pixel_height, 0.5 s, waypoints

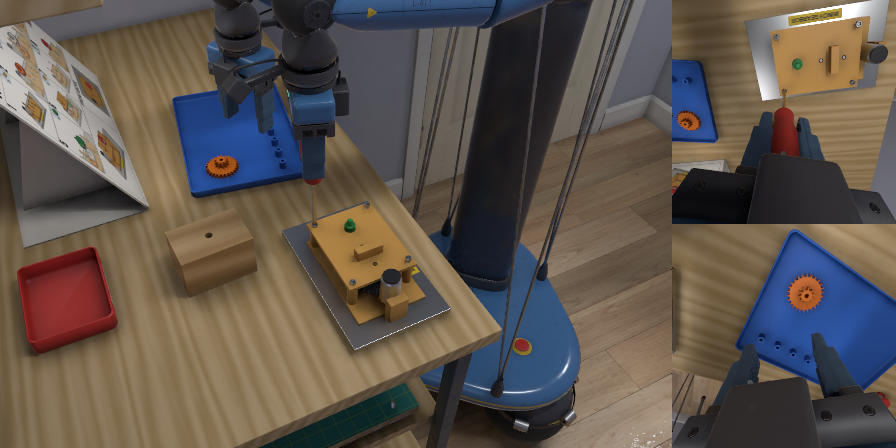R -140 614 841, 0 100 0, -84 0 55, 60. L -30 543 646, 0 100 0, 14 0 -99, 27. Base. Camera 723, 0 72 70, 100 0 0

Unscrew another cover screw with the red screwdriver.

R247115109 L311156186499579500474 B500500500
